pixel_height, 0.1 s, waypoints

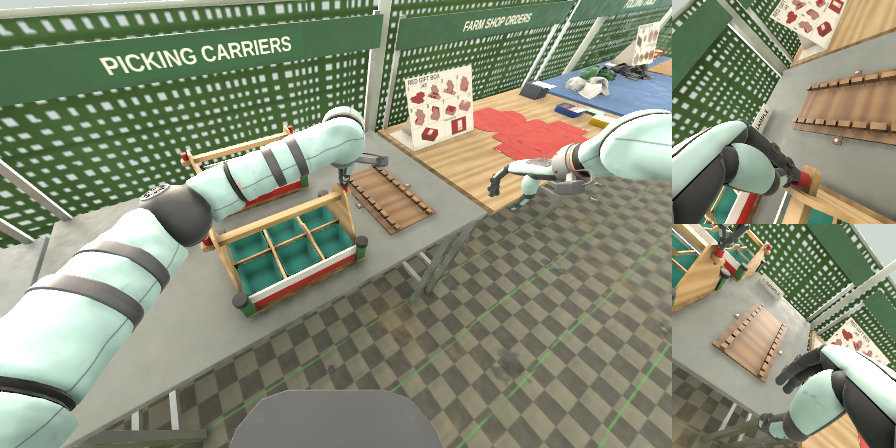R 356 335 366, 0 100 0, -34 0 94, 35, tips 13 16 104, 18 63 105, 4 63 106. L 24 376 475, 0 100 0, 0 0 -100, 0, tips 11 -42 102, 17 -37 103, 3 -40 103. Base. Head 0 42. Camera 578, 0 75 66, 100 0 0

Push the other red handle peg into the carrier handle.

R502198243500501500501t501499501i500500501m500500500 L345179208500500500500t507473481i498518488m502509495 B500500499
